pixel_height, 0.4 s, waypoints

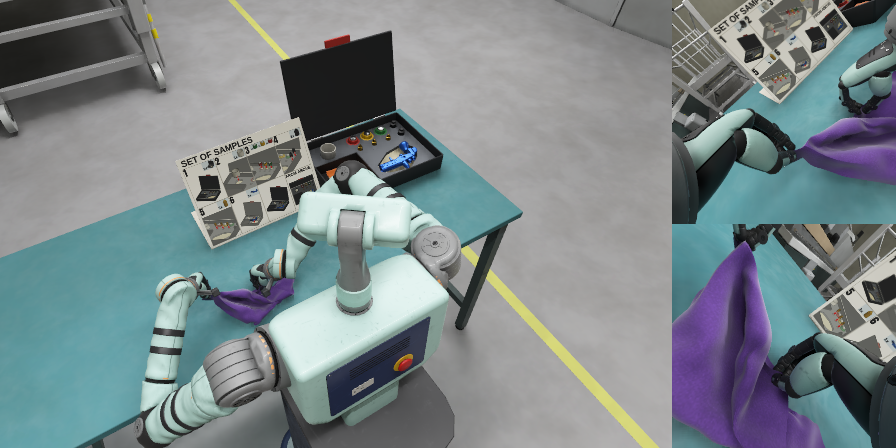R -227 1169 784, -5 100 -6, -76 0 64, 0, tips 14 36 102, 18 47 104, 4 47 103. L -357 1092 711, 21 98 6, 30 0 -95, 0, tips 13 -35 103, 17 -47 105, 3 -44 103. Base. Camera 1180, 0 75 66, 100 0 0

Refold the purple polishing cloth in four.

R261288008500500500500t501512495i499491497m500499500 L207293088500500500500t502486494i499512495m500502499 B500500500
